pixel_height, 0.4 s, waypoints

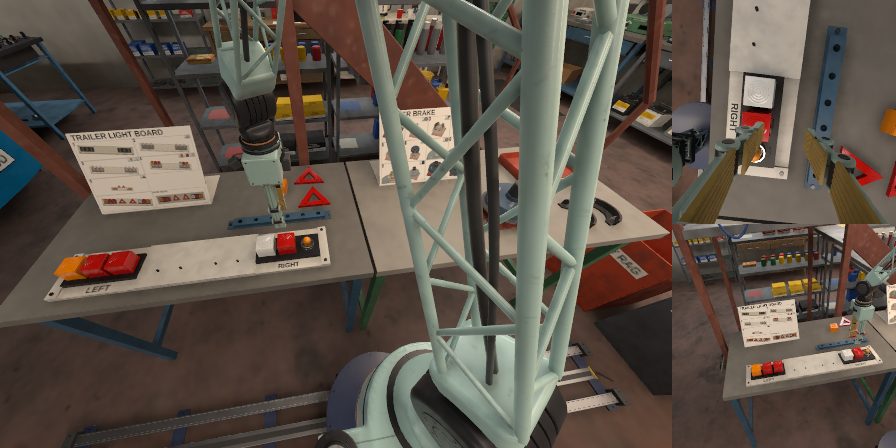R -180 532 484, -1 100 0, -12 0 99, 66. Base. Camera 675, 0 77 63, 100 0 0

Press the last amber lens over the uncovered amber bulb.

R277186109500509500503 B500500500
